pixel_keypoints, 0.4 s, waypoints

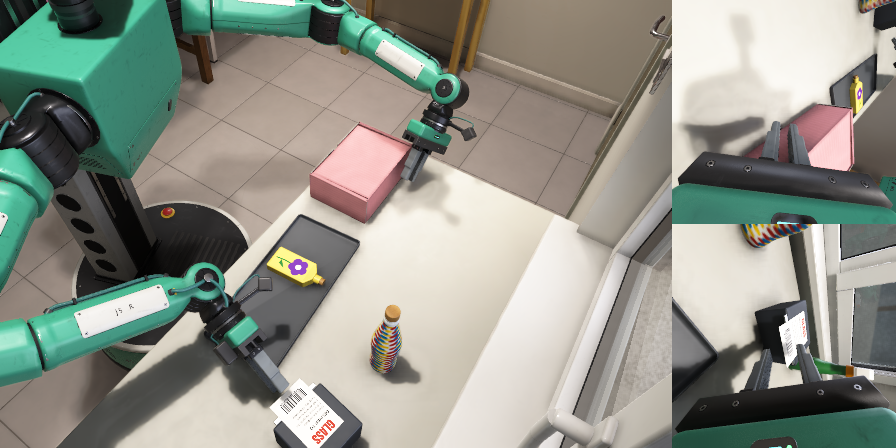R -100 269 860, 63 78 0, 36 -29 -89, 36. L 172 -116 1203, -40 87 28, -72 -11 -68, 12. Base. Camera 1651, 2 -62 -78

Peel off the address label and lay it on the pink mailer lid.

R402663494442746494452747493 L594355500567424500576427500 B500500500
